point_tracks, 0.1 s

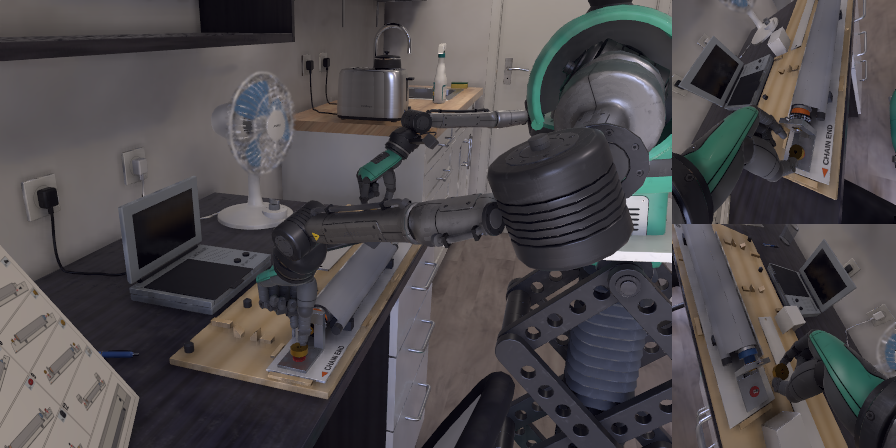R 92 -32 1317, 1 94 33, -93 12 -33, 11, tips 15 28 124, 15 64 125, 7 45 63, -10 42 56, -22 42 51. L -58 158 873, 1 95 33, 32 31 -90, 21, tips 15 -22 124, 15 -72 125, 7 -44 74, -10 -40 66, -21 -39 59. Base. Camera 511, 0 -94 -33
0: (375.7, 158.0, 1.278)
1: (380.9, 208.4, 1.323)
2: (368.7, 210.0, 1.312)
3: (0.015, 0.028, 0.124)
4: (0.015, 0.064, 0.125)
5: (0.007, 0.045, 0.063)
6: (-0.010, 0.042, 0.056)
7: (-0.022, 0.042, 0.051)
10: (294.6, 253.8, 0.834)
11: (300.8, 333.2, 0.854)
12: (293.8, 320.7, 0.891)
13: (0.015, -0.022, 0.124)
14: (0.015, -0.072, 0.125)
15: (0.007, -0.044, 0.074)
16: (-0.010, -0.040, 0.066)
17: (-0.021, -0.039, 0.059)
base: (0.000, 0.000, 0.000)

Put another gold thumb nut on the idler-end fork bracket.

0: (384.3, 170.4, 1.294)
1: (387.2, 220.0, 1.338)
2: (379.4, 221.1, 1.331)
3: (0.016, 0.042, 0.120)
4: (0.017, 0.050, 0.121)
6: (-0.010, 0.041, 0.057)
7: (-0.022, 0.042, 0.050)
10: (294.5, 253.8, 0.834)
11: (300.7, 333.2, 0.854)
12: (293.7, 320.7, 0.891)
14: (0.015, -0.071, 0.125)
15: (0.007, -0.043, 0.073)
